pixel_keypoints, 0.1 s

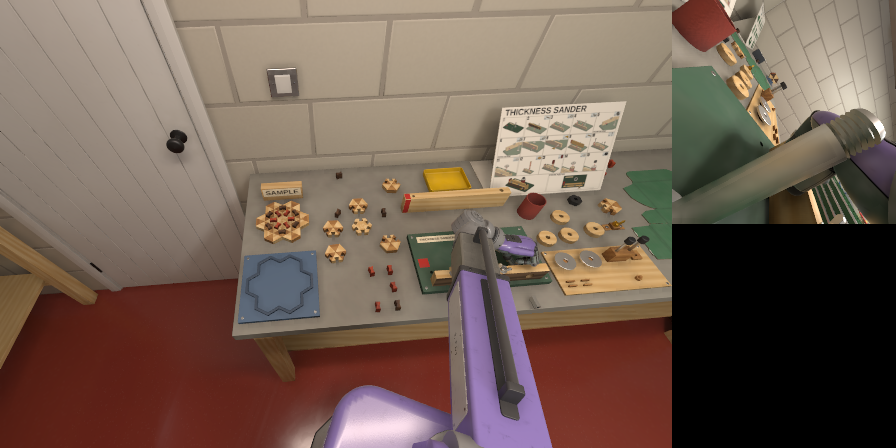R 543 118 897, 44 78 44, 89 -31 -34, 3, tips 16 33 122, 16 65 123, 6 36 86, -8 31 78, -18 32 70. Base. Camera 831, 0 -60 -80

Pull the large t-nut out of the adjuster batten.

R678512500683561498688559501t501513494i502487497m500498498r500499497l501500497 B500500500
